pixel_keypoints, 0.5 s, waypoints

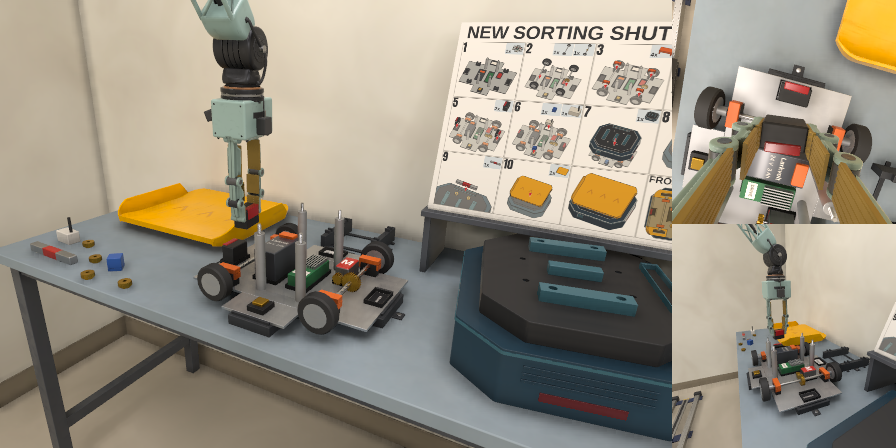R -205 -40 1056, -4 93 36, 36 -32 88, 55. Base. Camera 510, 3 -94 -34

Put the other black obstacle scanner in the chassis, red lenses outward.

R486403417478493422491480416
